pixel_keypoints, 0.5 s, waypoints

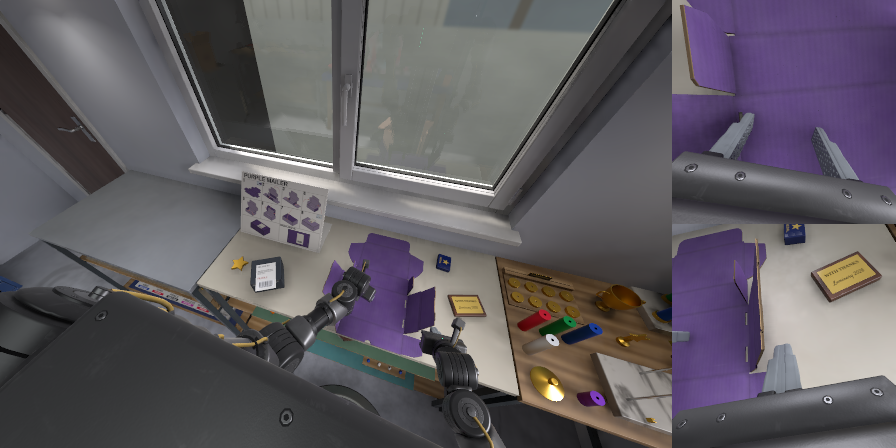R 318 349 727, 19 4 98, 97 17 -19, 0. L 104 272 895, 19 44 88, 81 43 -39, 75. Base. Camera 864, 0 -67 -74

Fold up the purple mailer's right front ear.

R599718554587683546595687542 L521594515534614512514594512 B500500500
